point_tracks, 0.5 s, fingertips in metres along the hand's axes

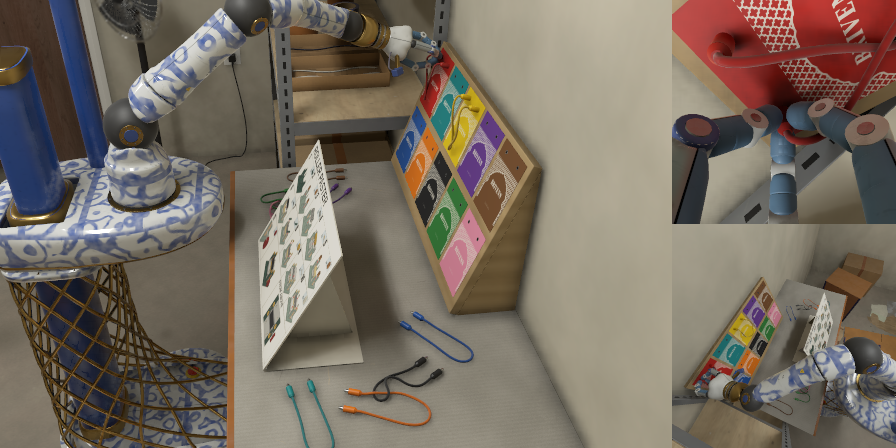R 253 -429 1720, 89 18 41, -38 -16 91, 6, tips 0 -10 145, 10 5 146, -10 5 146. Base. Camera 963, -1 -82 -57
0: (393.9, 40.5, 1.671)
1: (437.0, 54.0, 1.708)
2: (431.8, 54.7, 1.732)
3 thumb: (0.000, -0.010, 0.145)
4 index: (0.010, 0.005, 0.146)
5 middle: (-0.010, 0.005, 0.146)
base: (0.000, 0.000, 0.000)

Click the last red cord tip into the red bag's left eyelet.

0: (393.2, 40.2, 1.671)
1: (435.7, 53.9, 1.711)
2: (431.7, 54.4, 1.729)
3 thumb: (0.000, 0.000, 0.139)
4 index: (-0.006, -0.003, 0.136)
5 middle: (0.007, -0.004, 0.135)
